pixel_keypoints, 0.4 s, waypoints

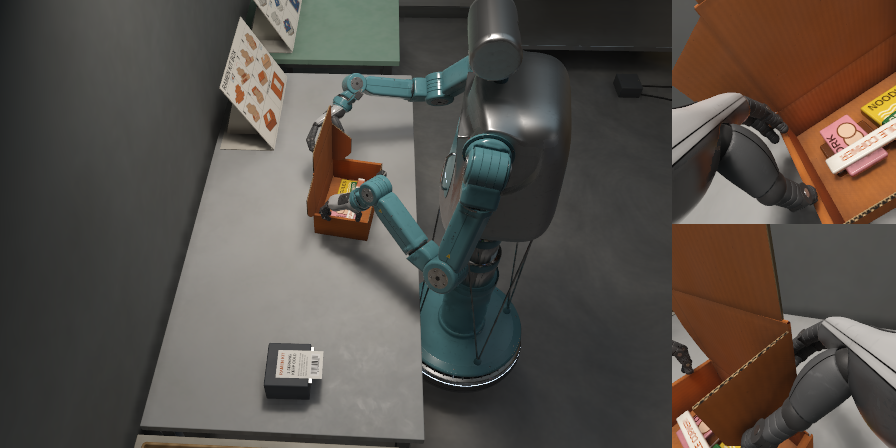R -24 -235 1957, 11 99 2, -99 11 -7, 87, tips 16 -13 122, 21 90 125, 4 88 125. L 22 -22 1849, 8 49 87, 98 14 -17, 71, tips 17 -5 124, 23 -92 125, 4 -90 125. Base. Camera 1485, -2 -65 -76

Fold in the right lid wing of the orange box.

R487326501507380501476385501t498507502i500500500m500502500 L503462507521496505495491506t499501500i499503501m500500500 B500500500
